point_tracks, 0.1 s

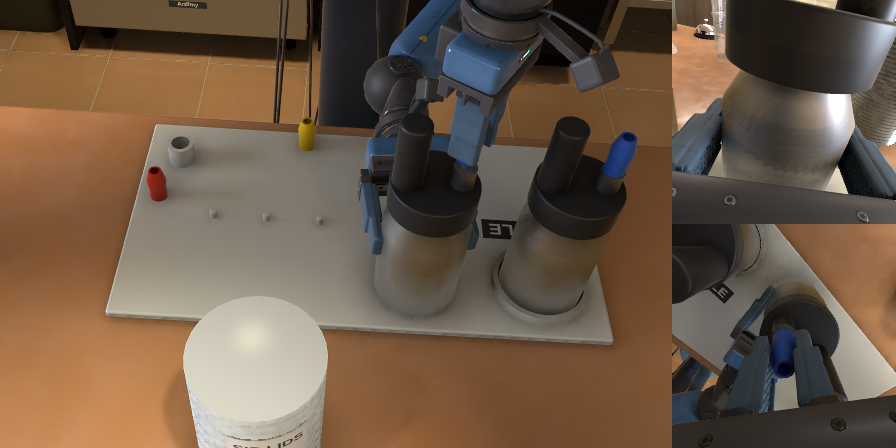R 126 -78 722, -5 65 76, -56 61 -55, 21. L 93 13 835, 10 81 -57, -99 5 -10, 91. Camera 736, 5 -64 -76
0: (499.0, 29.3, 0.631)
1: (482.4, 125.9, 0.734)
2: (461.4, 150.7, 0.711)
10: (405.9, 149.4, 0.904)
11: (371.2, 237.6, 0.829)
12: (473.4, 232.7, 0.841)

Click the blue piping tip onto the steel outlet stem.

0: (496.9, 37.6, 0.636)
1: (475.5, 138.7, 0.733)
2: (465.3, 150.8, 0.722)
10: (405.4, 151.5, 0.908)
11: (374.7, 239.8, 0.834)
12: (467.9, 235.6, 0.845)
